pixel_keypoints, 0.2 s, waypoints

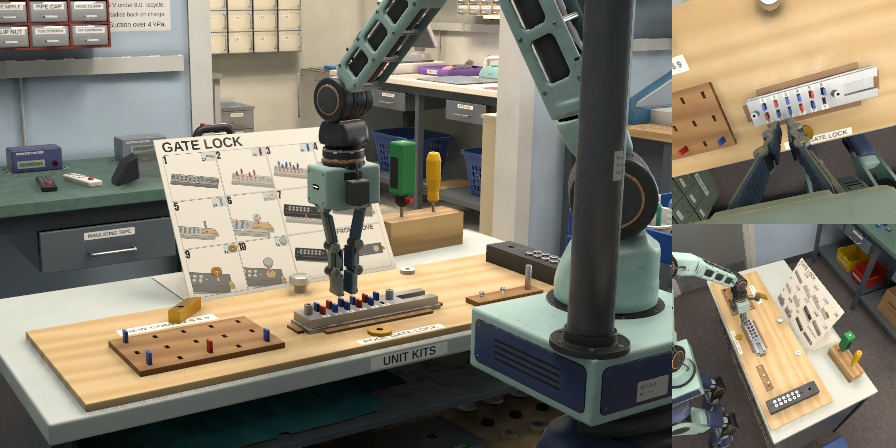R 12 87 1495, 0 97 23, 86 -12 49, 12. Base. Camera 1395, 0 -97 -23

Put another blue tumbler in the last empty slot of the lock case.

R480477478468596476492589481 B500500500
